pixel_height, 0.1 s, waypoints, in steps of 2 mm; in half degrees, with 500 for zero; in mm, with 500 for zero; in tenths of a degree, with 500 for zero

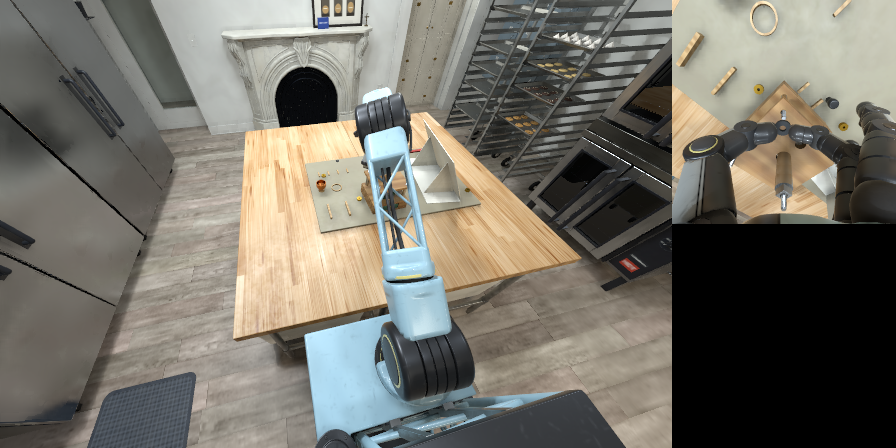R 173 682 953, -1 100 0, 54 0 84, 13, tips 0 -20 157, 30 101 173, 0 16 159, -30 100 174. Base. Camera 1793, 0 77 64, 100 0 0

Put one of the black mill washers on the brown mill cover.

R369166548500500500487t500503499i500500500m500497499r500500500 B500500500
